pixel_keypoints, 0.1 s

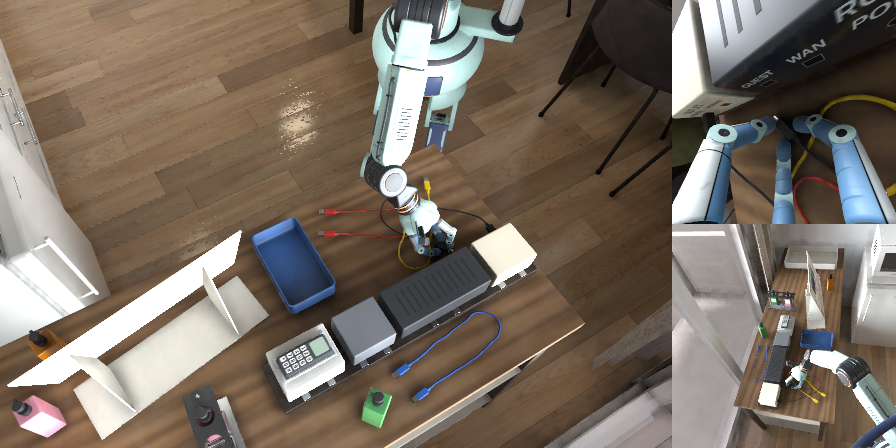R 256 47 1334, 59 59 55, -72 7 69, 25, tips 0 -20 147, 18 10 147, -18 10 147. Base. Camera 1190, 0 -51 -86

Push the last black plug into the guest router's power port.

R579483501611527503597528499t500504500i496498499m504498499 B500500500
